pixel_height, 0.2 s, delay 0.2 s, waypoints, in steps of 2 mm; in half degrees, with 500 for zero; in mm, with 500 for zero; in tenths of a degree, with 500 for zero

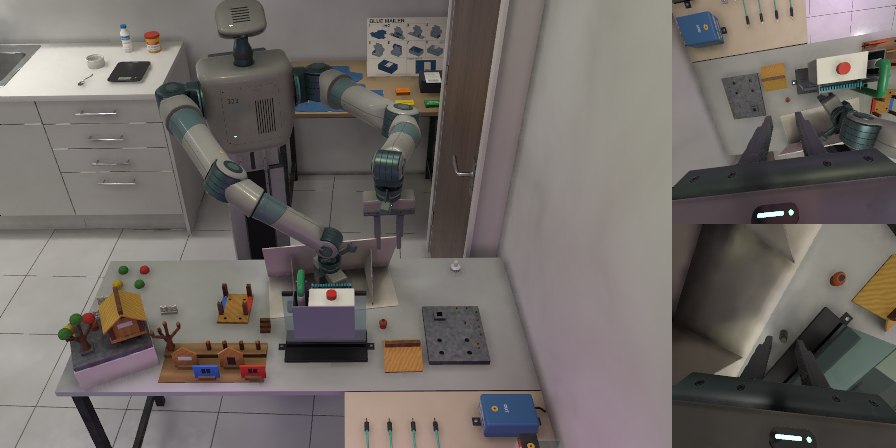R -43 1408 1325, 1 100 0, 49 -1 -87, 43. L 118 1093 1254, 3 100 4, -100 3 0, 42. Base. Camera 1491, -1 63 77, 100 2 0

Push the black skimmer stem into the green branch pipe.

R331312026 L388242199500500500500 B499500500
